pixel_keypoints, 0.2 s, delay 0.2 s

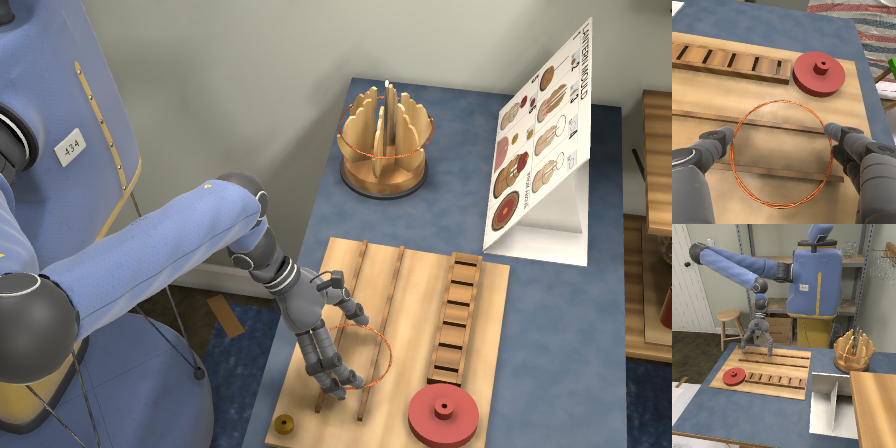R 26 208 1607, 59 67 46, -17 66 -73, 123, tips 0 -77 177, 15 62 179, -15 75 177. Base. Camera 1353, -1 -70 -71

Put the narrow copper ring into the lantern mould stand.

R471586488522614486510700492t500508501i500500500m500487502 B500500500
